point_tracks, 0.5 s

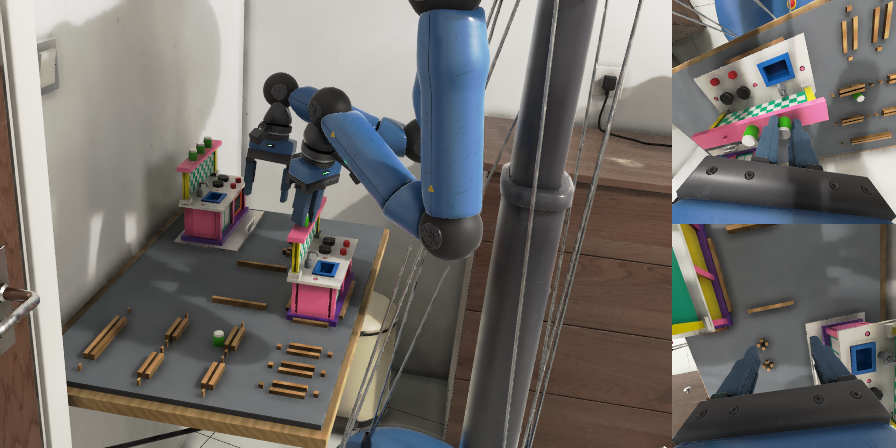R -152 -68 1662, -16 96 24, -97 -20 12, 70. L -60 -15 1442, -22 83 51, -65 26 -72, 18. Base. Camera 1536, 7 -91 -40
0: (273.0, 137.5, 1.633)
1: (285.1, 195.7, 1.656)
2: (245.2, 187.7, 1.667)
10: (316.5, 159.5, 1.381)
11: (296.1, 217.6, 1.428)
12: (309.8, 212.4, 1.455)
base: (0.000, 0.000, 0.000)

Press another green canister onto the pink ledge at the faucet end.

0: (272.9, 137.5, 1.633)
1: (285.0, 195.7, 1.657)
2: (245.1, 187.7, 1.668)
10: (316.6, 168.5, 1.386)
11: (299.7, 224.8, 1.439)
12: (306.9, 222.1, 1.454)
